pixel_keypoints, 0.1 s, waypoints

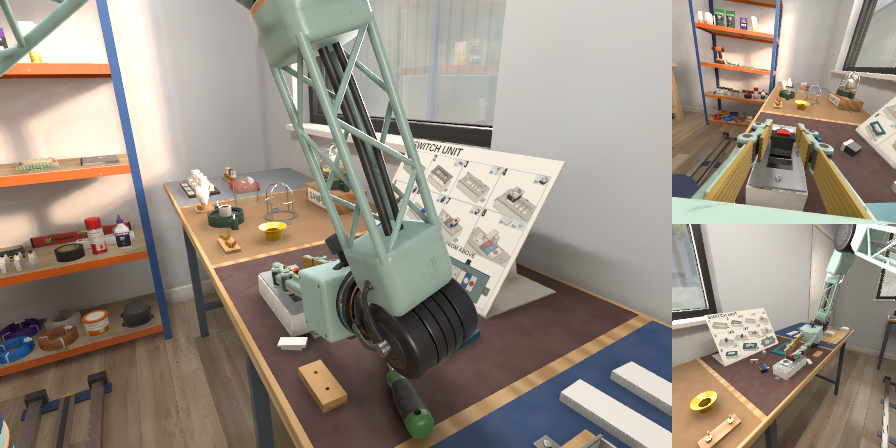R -71 82 689, -46 -5 89, 88 -18 45, 46. Base. Camera 390, -3 -94 -33

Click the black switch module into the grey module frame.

R489599510449584516471575502 B500501500
